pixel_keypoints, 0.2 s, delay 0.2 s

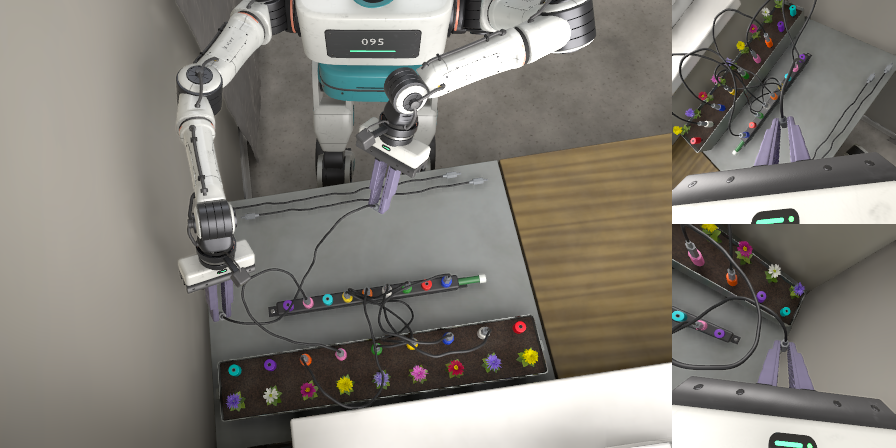R -230 174 1113, -11 70 71, -87 28 -41, 14. L 87 -42 1117, -12 70 70, -78 -50 37, 14. Base. Camera 2081, -6 -34 -94

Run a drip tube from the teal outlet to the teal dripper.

R381586497390650482380652491 L533438533513508512522515519 B500500500
